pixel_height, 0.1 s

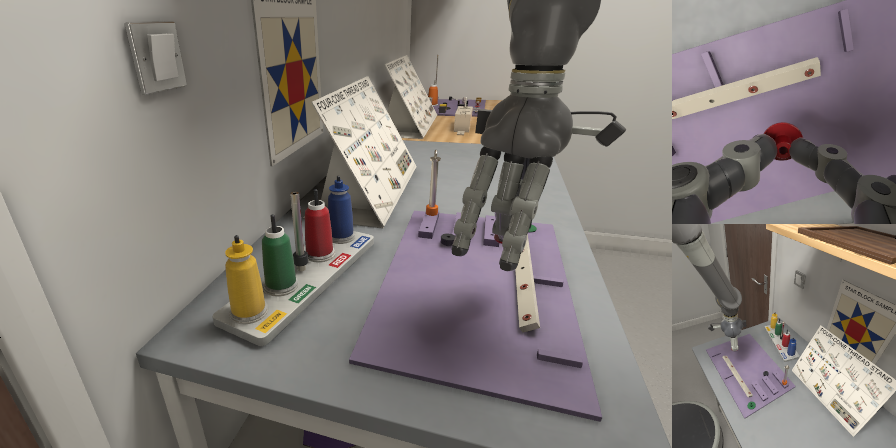R 235 263 517, -3 100 -4, -62 -5 -78, 10, tips 0 -18 175, 30 102 173, 0 15 177, -30 102 174. Base. Camera 404, -2 44 90, 100 4 0

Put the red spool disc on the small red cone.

R472204160500511500490t500510496i500498501m500485494r500497501 B500500500
